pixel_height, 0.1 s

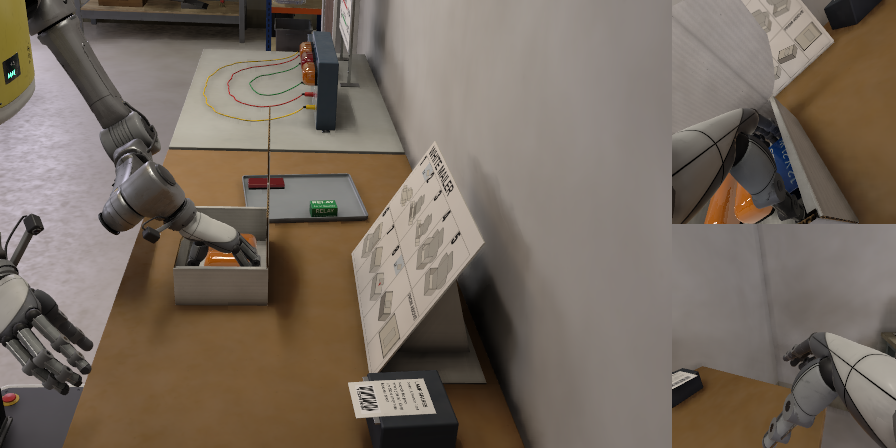R -306 623 801, 74 67 -6, 19 -30 -94, 104, tips 9 -10 133, 25 112 135, 7 113 135, -11 113 131. L -178 755 1209, 6 99 11, -100 7 -7, 96, tips 9 5 134, 25 -107 135, 7 -107 136, -11 -108 131. Base. Camera 779, 2 46 89, 100 -5 0

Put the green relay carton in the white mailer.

R082353156i500500500m500500500r500500500 L221279028500500500499t500500500i500500500m500500500r500499500 B500500500
